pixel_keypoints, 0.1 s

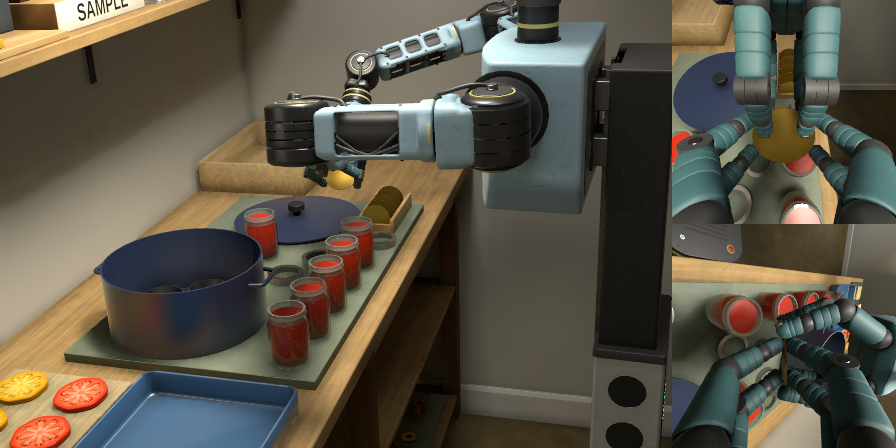R 15 -112 1798, -18 91 -36, -26 -40 -88, 0, tips 19 -7 130, 19 8 130, -19 8 131, -19 -7 131. L 10 -97 1785, 26 38 89, 95 6 -30, 55, tips 19 36 131, 19 -34 132, -19 -34 132, -19 34 132. Base. Camera 777, -6 -93 -37

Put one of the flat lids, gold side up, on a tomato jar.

R517334500508418501505409499t500507497i500487494m500488494r500512494 L487383500521425500487423499t500499500i500502500m500502500r500498500
